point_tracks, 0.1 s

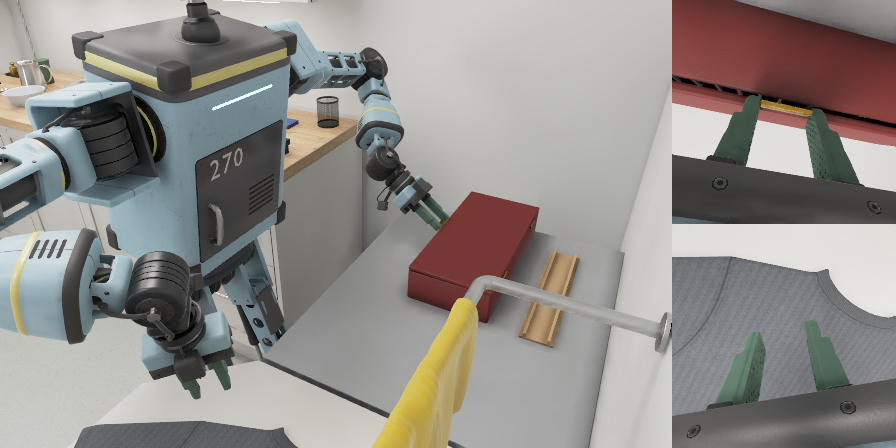R -185 236 750, 14 76 64, 96 -27 10, 34. L 266 -8 1301, 70 71 -8, 52 -44 73, 40. Base. Camera 750, -2 -86 -50
0: (182.1, 333.2, 0.673)
1: (190.9, 389.1, 0.747)
2: (227.2, 378.1, 0.753)
10: (405.5, 186.8, 1.310)
11: (443.3, 214.9, 1.323)
12: (434.5, 225.0, 1.279)
base: (0.000, 0.000, 0.000)

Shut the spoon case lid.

0: (182.2, 333.0, 0.674)
1: (190.9, 388.9, 0.747)
2: (227.2, 377.9, 0.753)
10: (404.7, 188.8, 1.314)
11: (439.5, 219.9, 1.313)
12: (436.7, 223.3, 1.298)
